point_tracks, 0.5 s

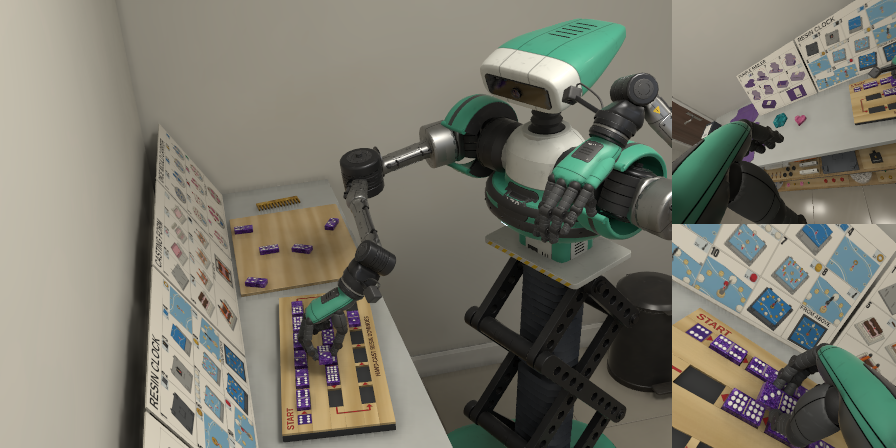R -23 256 1513, 1 92 38, -100 5 -8, 21, tips 14 30 124, 24 65 125, 6 66 125, -10 43 56, -22 42 51. L 368 -6 1195, 4 89 45, 83 -28 48, 96, tips 15 12 123, 21 -106 124, 4 -106 125, -13 -107 122, -28 -104 102. Base. Camera 992, -7 -88 -46
0: (322.4, 297.4, 1.467)
1: (333.6, 349.5, 1.515)
2: (313.5, 350.7, 1.512)
3: (0.014, 0.030, 0.124)
4: (0.024, 0.065, 0.125)
5: (0.006, 0.066, 0.125)
6: (-0.010, 0.043, 0.056)
7: (-0.022, 0.042, 0.051)
10: (573.4, 149.0, 1.141)
11: (590.2, 209.5, 1.223)
12: (540.3, 229.9, 1.167)
13: (0.015, 0.012, 0.123)
14: (0.021, -0.106, 0.124)
15: (0.004, -0.106, 0.125)
16: (-0.013, -0.107, 0.122)
17: (-0.028, -0.104, 0.102)
base: (0.000, 0.000, 0.000)

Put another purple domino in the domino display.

0: (333.5, 327.2, 1.401)
1: (339.7, 382.2, 1.444)
2: (326.6, 382.8, 1.442)
3: (0.016, 0.048, 0.118)
4: (0.023, 0.055, 0.122)
5: (0.005, 0.056, 0.121)
6: (-0.011, 0.044, 0.055)
7: (-0.021, 0.041, 0.051)
10: (573.6, 149.1, 1.141)
11: (590.3, 209.6, 1.223)
12: (540.5, 230.0, 1.167)
